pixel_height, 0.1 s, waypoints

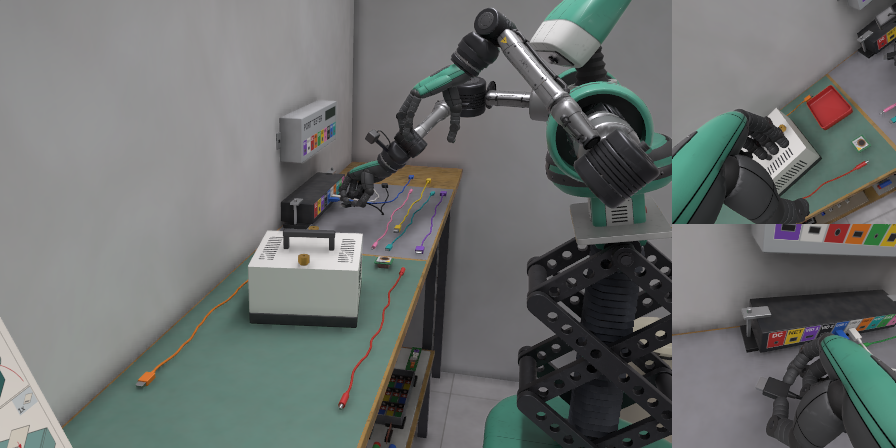R 39 474 1629, -34 91 -26, -61 0 79, 7, tips 18 32 106, 18 61 108, 6 45 63, -10 43 56, -22 42 51. L 181 231 1286, 0 100 0, 97 0 -26, 61, tips 15 -9 125, 21 -85 126, 4 -85 125, -12 -86 122, -27 -87 110. Base. Camera 538, 0 30 95, 100 -1 0

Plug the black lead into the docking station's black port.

R349205064501511500493t500504498i501495498m500500502r500499501l501500501 L430133308500500500501t500500500i500501500m500500500r500500500l500500500 B500500500
